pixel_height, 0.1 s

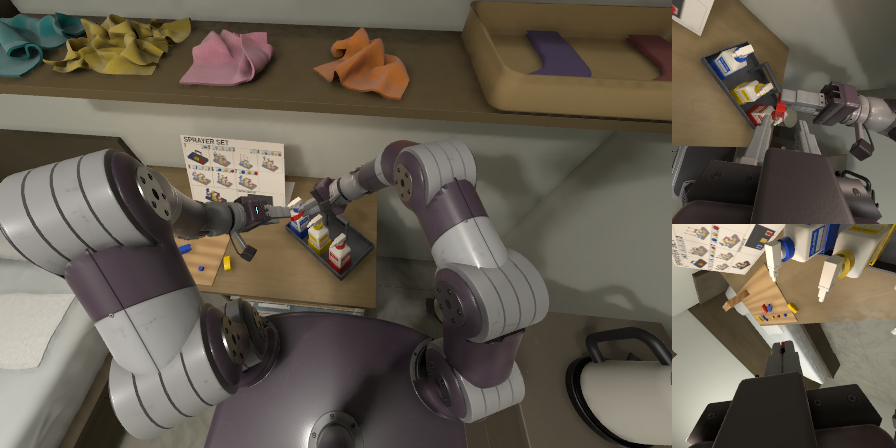R -91 601 444, -76 65 5, 57 71 -41, 5. L -146 544 385, 57 64 51, 76 -64 -5, 36. Base. Camera 916, 0 84 55, 100 0 0

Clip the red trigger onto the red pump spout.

R304209316500500500495 L282214362
